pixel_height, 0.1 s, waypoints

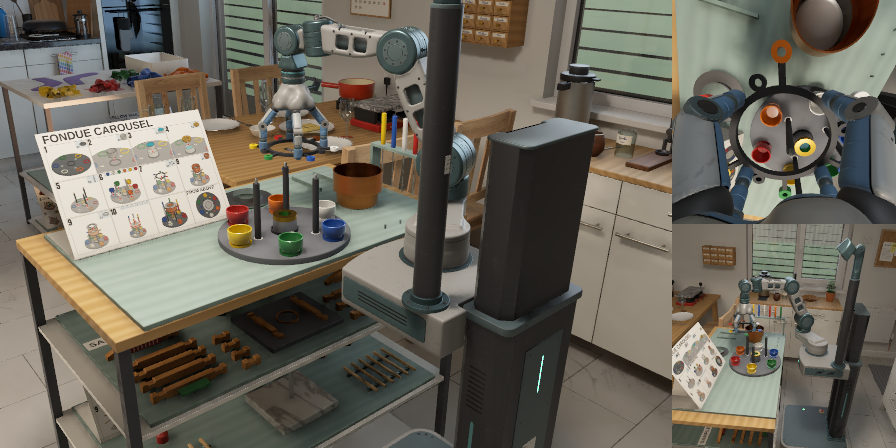R -103 460 1624, 0 100 0, 19 0 -98, 135, tips 0 -77 158, 76 0 158, 0 77 158, -77 0 158. Base. Camera 673, 0 39 92, 100 -1 0

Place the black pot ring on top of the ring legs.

R288146224500477500486t500517502i475500501m500475501r527500501 B500500499
